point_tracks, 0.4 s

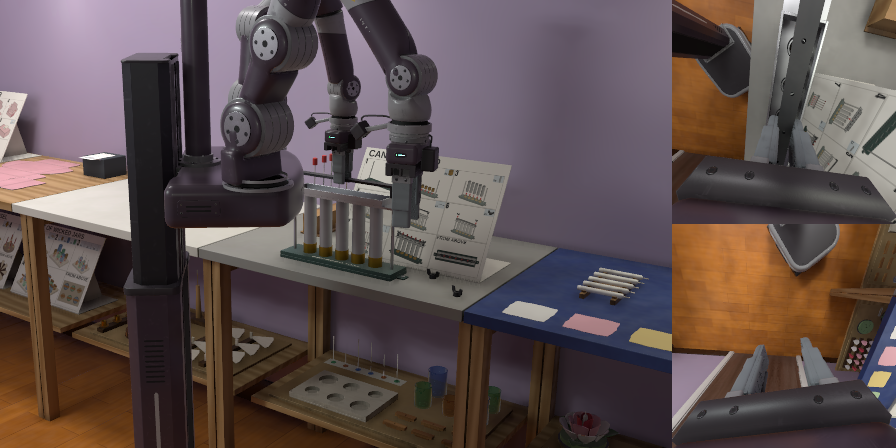R 113 -14 1331, -2 96 27, 34 -24 91, 47. L 16 -114 2037, -2 97 26, 57 -21 80, 19. Base. Camera 649, 1 -97 -26
0: (408.0, 141.3, 1.300)
1: (399.6, 219.6, 1.301)
2: (410.2, 209.9, 1.362)
10: (342.3, 128.8, 2.006)
11: (345.8, 175.8, 2.053)
12: (337.0, 178.3, 2.021)
base: (0.000, 0.000, 0.000)

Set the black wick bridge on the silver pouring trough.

0: (408.2, 141.3, 1.300)
1: (399.8, 219.6, 1.301)
2: (410.4, 209.9, 1.362)
10: (342.1, 136.4, 2.010)
11: (343.6, 183.7, 2.050)
12: (339.0, 185.0, 2.034)
